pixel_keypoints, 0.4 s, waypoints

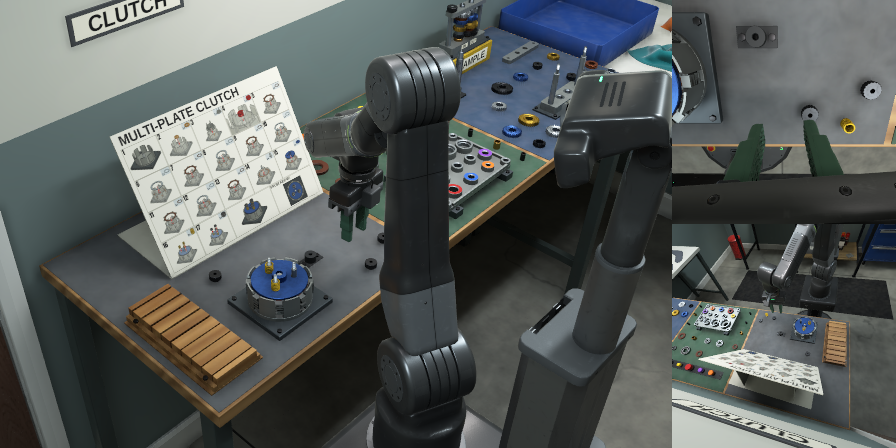R 35 10 1561, -3 78 62, 61 -48 63, 36. Base. Camera 1945, 2 -79 -62

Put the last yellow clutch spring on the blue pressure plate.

R563448547553531544564509545 B500500500
